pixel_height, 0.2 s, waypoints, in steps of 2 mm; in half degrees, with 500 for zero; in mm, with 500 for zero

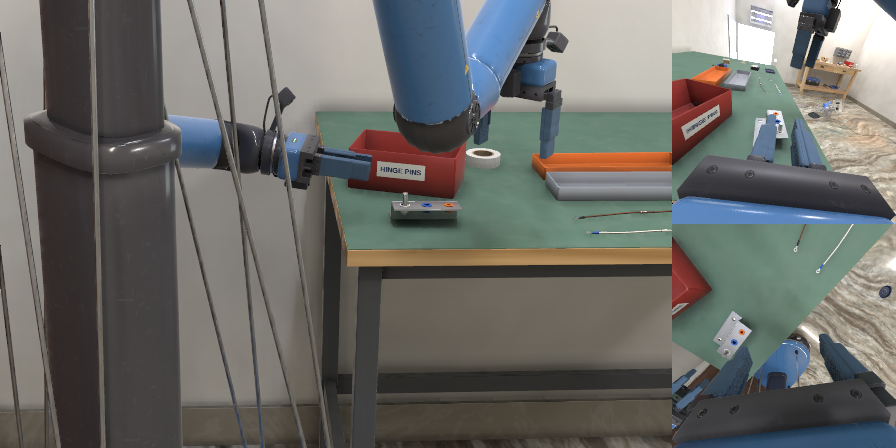R 268 463 1552, 2 100 3, 82 1 -57, 94. L 54 528 1615, 99 10 -10, -10 -1 -99, 24. Camera 1416, 1 36 93, 100 -3 0

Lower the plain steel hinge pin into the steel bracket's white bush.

done
